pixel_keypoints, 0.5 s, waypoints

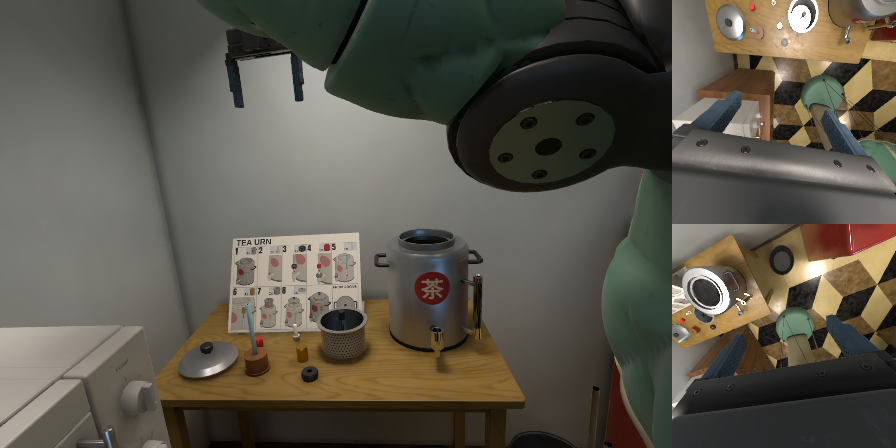R 545 -358 768, 8 97 25, 96 -1 -27, 110. L -126 -234 688, 9 96 25, 96 -2 -26, 110. Base. Camera 595, -8 -96 -25

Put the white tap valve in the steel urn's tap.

R764147500722248500795234500 L402248542447339548385354538 B500500500
